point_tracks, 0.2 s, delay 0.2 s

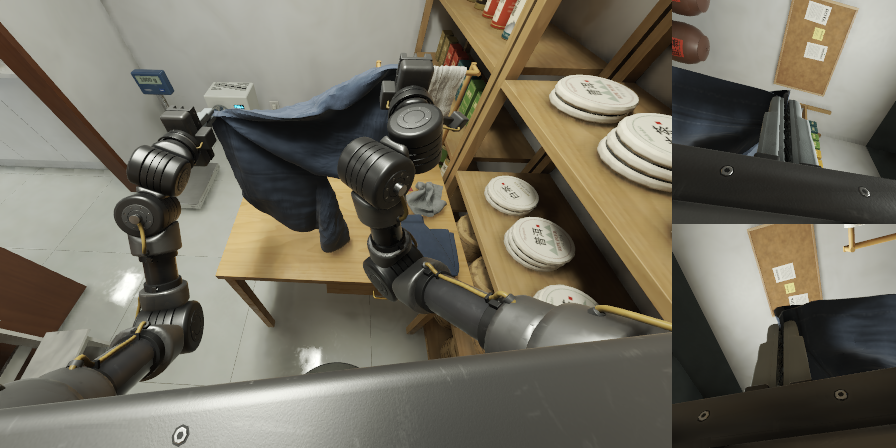R 127 -293 464, 7 -83 55, 0 55 84, 2. L -294 -250 568, 6 -76 65, 0 -65 -76, 3. Base. Head -6 54. Camera 1627, 0 -58 -81
0: (408.5, 103.8, 0.398)
1: (403.9, 61.0, 0.455)
2: (401.1, 73.8, 0.473)
10: (183.5, 143.3, 0.490)
11: (205.6, 109.7, 0.559)
12: (209.5, 119.5, 0.576)
base: (0.000, 0.000, 0.000)
head: (-0.098, 0.949)

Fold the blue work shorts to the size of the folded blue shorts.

0: (407.9, 103.5, 0.400)
1: (403.4, 61.5, 0.458)
2: (400.9, 73.1, 0.475)
10: (184.0, 142.9, 0.492)
11: (206.2, 110.2, 0.563)
12: (209.6, 118.7, 0.578)
base: (-0.047, 0.000, -0.003)
